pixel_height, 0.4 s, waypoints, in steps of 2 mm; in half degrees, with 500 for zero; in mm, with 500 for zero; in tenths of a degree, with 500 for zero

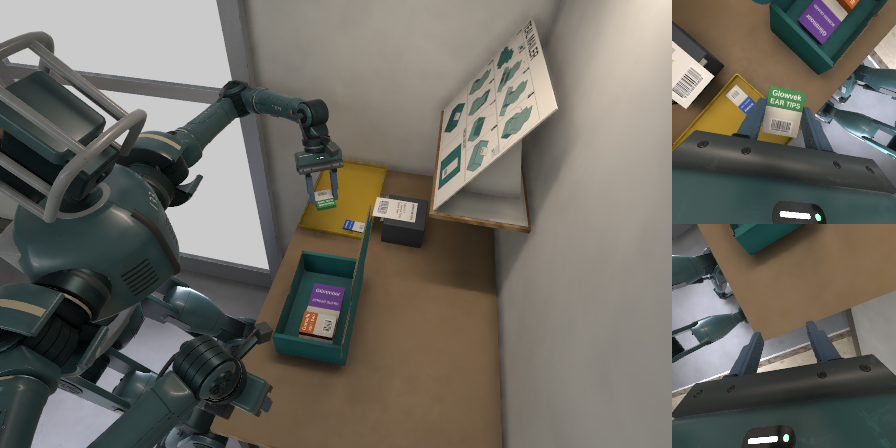R -152 703 268, 9 98 19, 92 0 -40, 60. L -32 691 766, 12 91 -40, -96 0 -28, 48. Base. Camera 1637, 0 72 70, 100 0 0

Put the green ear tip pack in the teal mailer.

R247396467 L313243465499556501491
